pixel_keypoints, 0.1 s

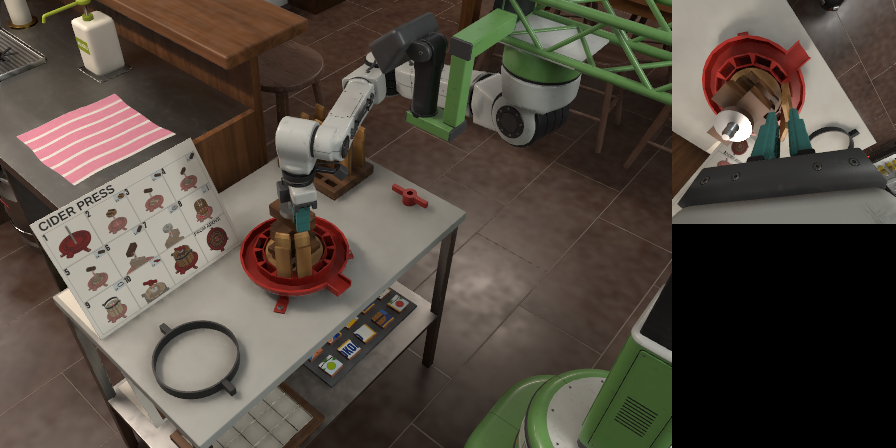R -75 -4 1376, 0 73 68, 30 65 -70, 17. Base. Camera 1172, 0 -72 -69

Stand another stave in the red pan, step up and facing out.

R468403510468461509471476509 B500500500
